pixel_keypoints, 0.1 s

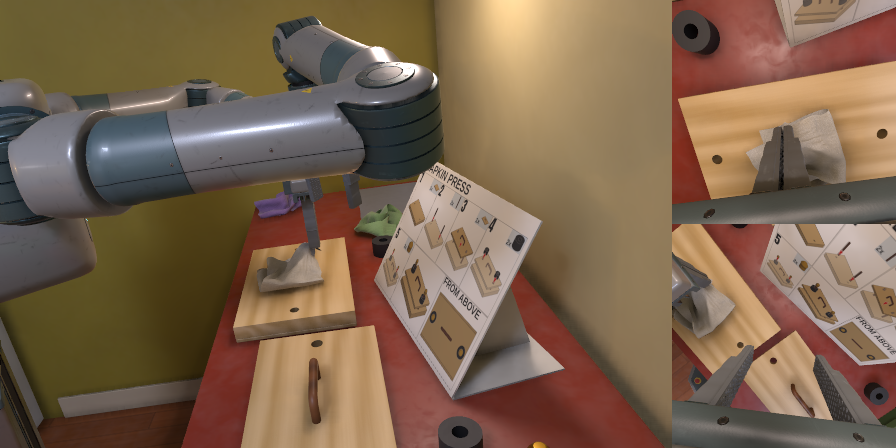R -3 -48 914, 20 88 42, 72 16 -67, 82. L -49 40 1181, 14 92 36, 2 36 -93, 2. Base. Camera 565, -14 -92 -36

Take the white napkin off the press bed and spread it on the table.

R477361505472450512519459514 L463416486472495489471491484 B500500500
